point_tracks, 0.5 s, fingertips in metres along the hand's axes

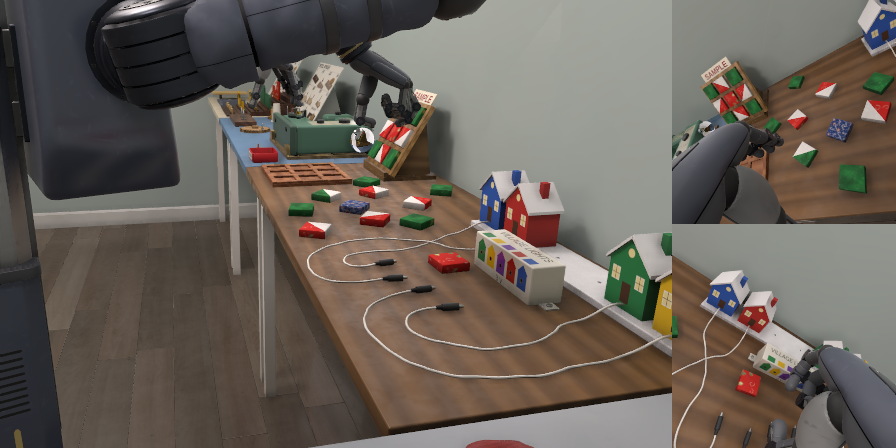R 86 -161 1044, -1 95 30, 99 -2 11, 20, tips 17 22 107, 17 70 108, 6 43 74, -10 40 66, -21 39 60. L -134 -273 1370, -2 95 30, -83 15 -53, 96, tips 15 12 123, 21 -106 124, 4 -106 125, -13 -107 122, -28 -104 102. Camera 412, 2 -95 -30
0: (387.6, 56.0, 1.008)
1: (373.6, 128.7, 1.042)
2: (396.4, 128.6, 1.046)
3 thumb: (0.017, 0.022, 0.107)
4 index: (0.017, 0.070, 0.108)
5 middle: (0.006, 0.043, 0.074)
6 ring: (-0.010, 0.040, 0.066)
7 little: (-0.021, 0.039, 0.060)
10: (274.8, 45.7, 1.334)
11: (251.9, 102.5, 1.339)
12: (297.6, 100.3, 1.401)
13 thumb: (0.015, 0.012, 0.123)
14 index: (0.021, -0.106, 0.124)
15 middle: (0.004, -0.106, 0.125)
16 ring: (-0.013, -0.107, 0.122)
17 little: (-0.028, -0.104, 0.102)

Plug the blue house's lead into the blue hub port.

0: (383.4, 95.5, 1.027)
1: (372.3, 165.0, 1.067)
2: (391.2, 166.1, 1.059)
3 thumb: (0.016, 0.026, 0.106)
4 index: (0.018, 0.063, 0.106)
5 middle: (0.006, 0.043, 0.075)
6 ring: (-0.010, 0.040, 0.067)
7 little: (-0.021, 0.039, 0.058)
10: (274.7, 45.8, 1.334)
11: (251.8, 102.5, 1.339)
12: (297.6, 100.3, 1.401)
